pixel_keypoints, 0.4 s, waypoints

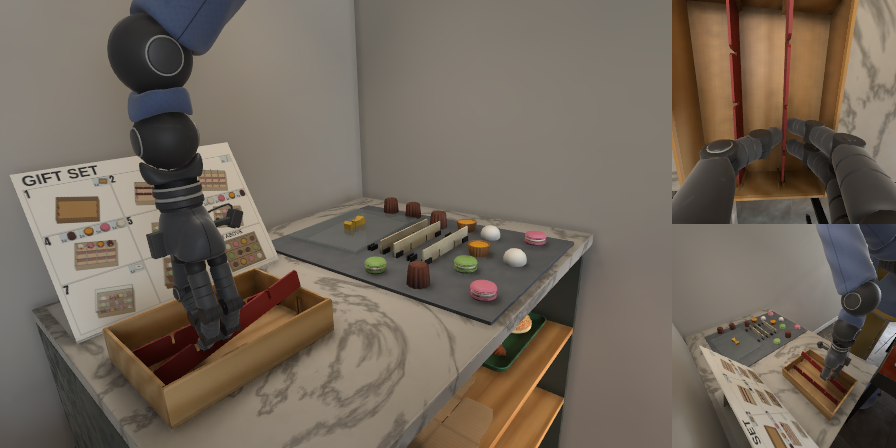R -177 146 583, 13 96 26, 70 10 -71, 5, tips 0 -14 176, 15 13 177, -15 14 177. Base. Camera 1225, -6 -95 -30

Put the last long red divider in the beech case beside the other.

R356539503369655506379664500t500498500i500502501m500502500 B500500500
